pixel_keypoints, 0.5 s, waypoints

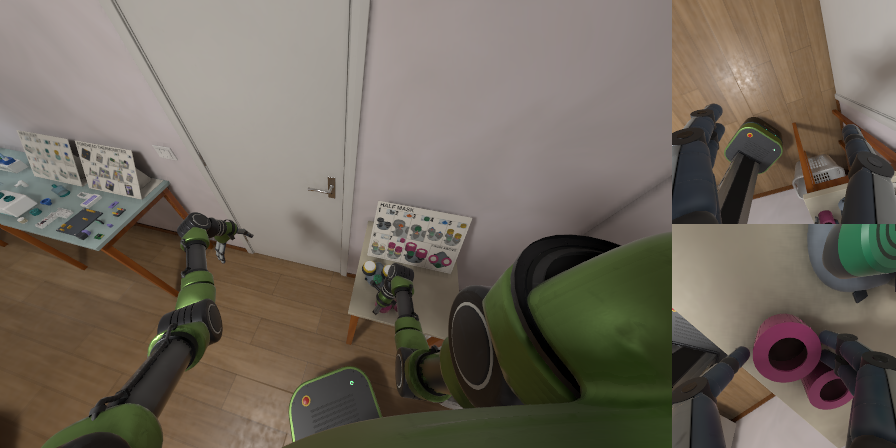R 212 353 993, 10 54 84, 70 -64 32, 76, tips 0 -47 145, 12 46 147, -12 46 146. L -419 96 944, -1 58 81, 63 -63 46, 126, tips 0 75 145, 12 -74 147, -12 -74 147. Base. Camera 1833, 0 -62 -79

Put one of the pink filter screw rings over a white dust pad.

R549606500541625506551609495t500523497i500482498m500482498 L389509500 B500500500
